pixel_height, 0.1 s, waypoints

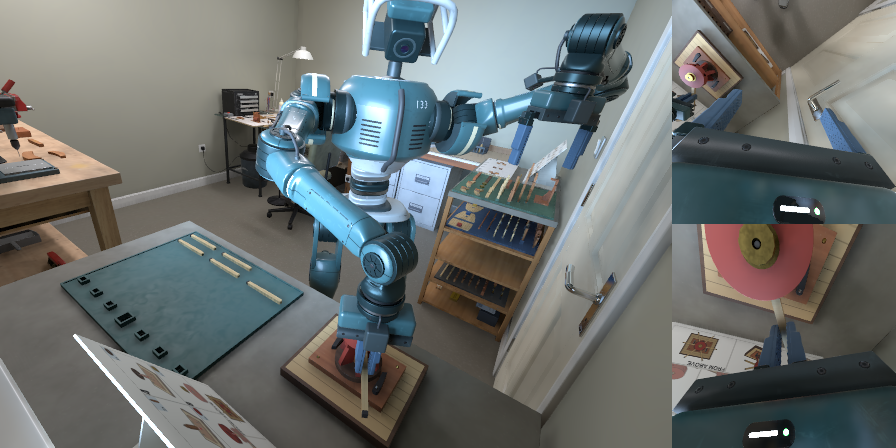R 94 436 350, -1 100 -3, 100 1 -7, 9. L 418 127 595, 0 100 0, 99 0 11, 110. Base. Camera 575, 5 46 89, 99 -10 0

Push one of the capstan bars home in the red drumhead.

R364361139501500500499 L542159448 B500500500
